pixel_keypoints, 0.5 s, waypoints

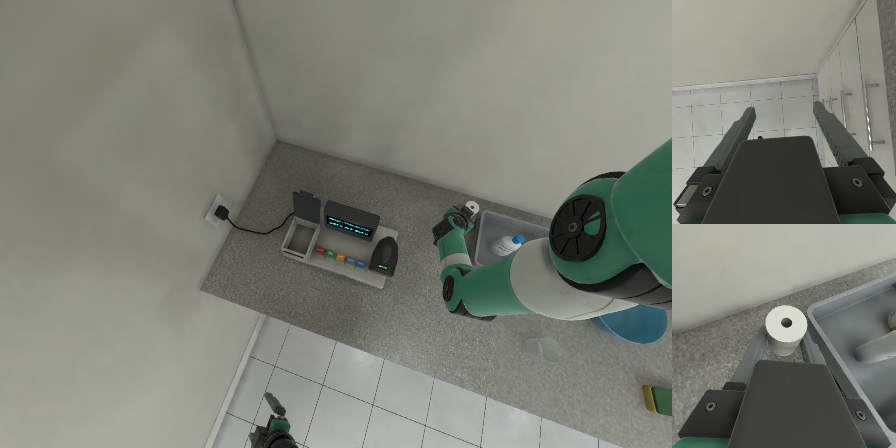R 434 -39 903, 58 -24 78, 66 70 -27, 43. L -187 484 685, -45 17 87, 32 -88 34, 80. Base. Camera 888, 0 -36 -93

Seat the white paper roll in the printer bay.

R595459484592435484598457513 L437822500
